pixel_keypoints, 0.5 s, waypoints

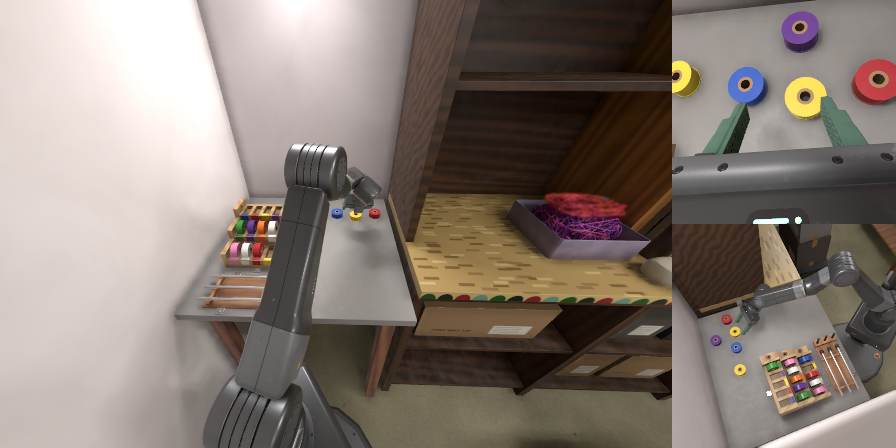R 76 -73 991, -15 18 97, 99 4 15, 72. Base. Camera 618, 0 -80 -60

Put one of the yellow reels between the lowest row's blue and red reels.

R528471531511479527530476530 B500500500
